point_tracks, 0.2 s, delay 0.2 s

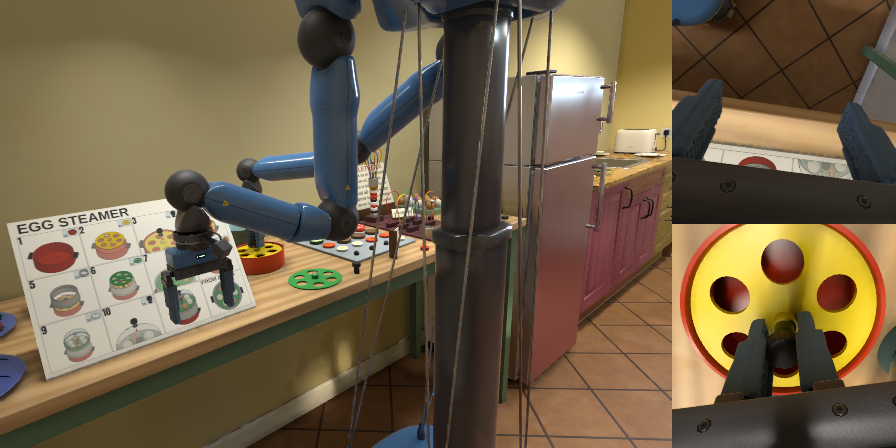R -247 58 1296, 4 97 25, -87 -9 49, 23. L -253 158 795, 4 97 25, -78 19 -60, 94. Base. Camera 446, -5 -97 -25
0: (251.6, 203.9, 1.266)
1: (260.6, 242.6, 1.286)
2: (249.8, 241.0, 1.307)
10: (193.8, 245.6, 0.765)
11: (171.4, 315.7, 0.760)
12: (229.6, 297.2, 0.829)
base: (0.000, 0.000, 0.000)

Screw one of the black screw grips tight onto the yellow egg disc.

0: (251.9, 204.9, 1.268)
1: (255.9, 243.6, 1.288)
2: (255.7, 241.8, 1.308)
10: (193.8, 245.6, 0.765)
11: (171.3, 315.5, 0.761)
12: (229.6, 297.1, 0.829)
